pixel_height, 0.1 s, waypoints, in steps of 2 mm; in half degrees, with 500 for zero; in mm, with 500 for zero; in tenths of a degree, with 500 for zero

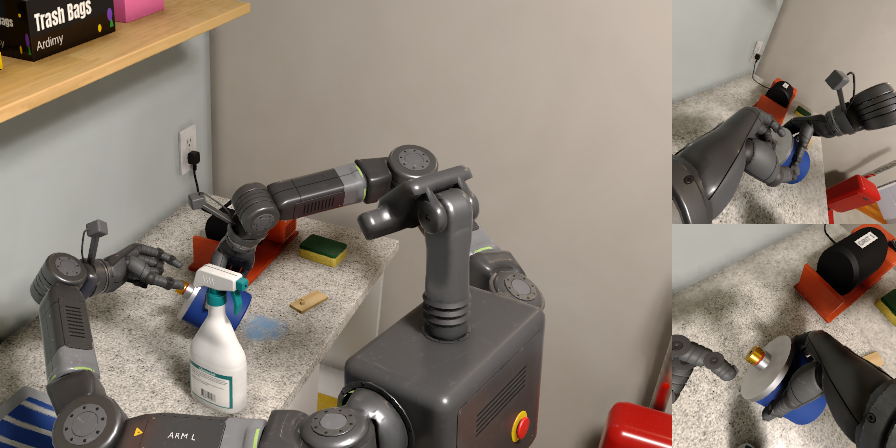R -195 863 1271, -33 85 -42, -11 41 91, 96, tips 14 -11 123, 21 105 124, 4 103 126, -12 102 122, -28 96 106. L -243 777 1215, 89 41 19, 21 1 -98, 33, tips 15 -14 124, 15 -79 125, 7 -44 74, -10 -40 66, -21 -39 60. Base. Camera 1831, 3 48 88, 100 -5 0

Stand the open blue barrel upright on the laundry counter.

R216294487503500520490t501532504i500482504m500488500r501491502l500501499 L176273527t500500500i499500500m500500500r500500500l500500500 B500500500
